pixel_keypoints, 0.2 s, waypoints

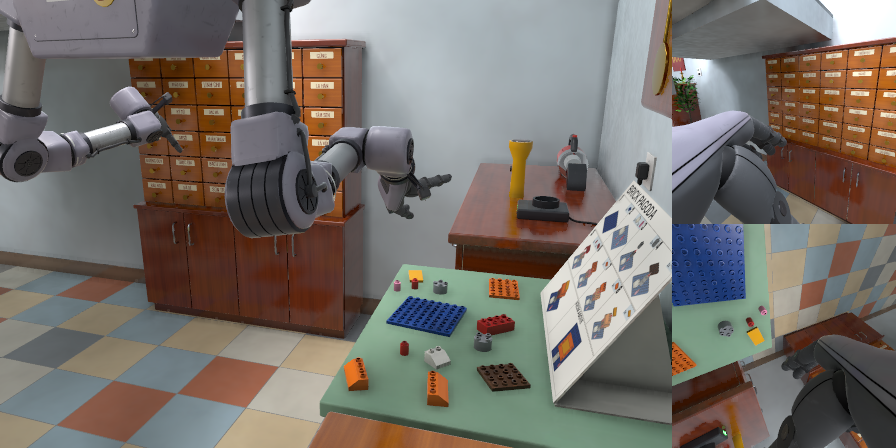R 181 -57 1101, 74 -1 67, -57 53 63, 96, tips 15 -12 123, 26 105 124, 5 106 125, -11 40 66, -27 38 60. L -455 -233 1506, 39 56 73, 53 51 -67, 96, tips 15 12 123, 26 -105 124, 5 -106 125, -16 -106 122, -40 -102 103. Base. Camera 496, -1 -96 -29

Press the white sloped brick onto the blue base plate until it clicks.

R550487475608480490567538467t500500500i500500500m500500500r500499501l500500500 L308327500 B500500500
